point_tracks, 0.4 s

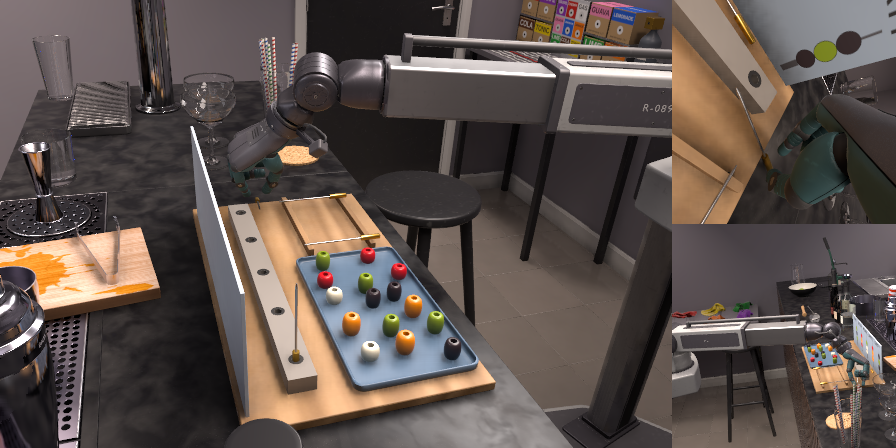R -135 -59 1037, 0 61 80, -98 17 -14, 4, tips 15 32 122, 15 66 123, 6 36 87, -9 32 78, -18 32 70. Base. Camera 471, 4 -88 -47
0: (248.2, 138.2, 0.941)
1: (262.9, 187.2, 1.039)
2: (249.1, 189.5, 1.035)
3: (0.015, 0.032, 0.122)
4: (0.015, 0.066, 0.123)
5: (0.006, 0.036, 0.087)
6: (-0.009, 0.032, 0.078)
7: (-0.018, 0.032, 0.070)
base: (0.000, 0.000, 0.000)

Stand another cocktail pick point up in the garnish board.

0: (248.0, 142.6, 0.946)
1: (261.6, 191.3, 1.043)
2: (250.1, 193.3, 1.040)
3: (0.016, 0.037, 0.121)
4: (0.016, 0.061, 0.123)
5: (0.006, 0.036, 0.086)
6: (-0.009, 0.031, 0.078)
7: (-0.017, 0.033, 0.071)
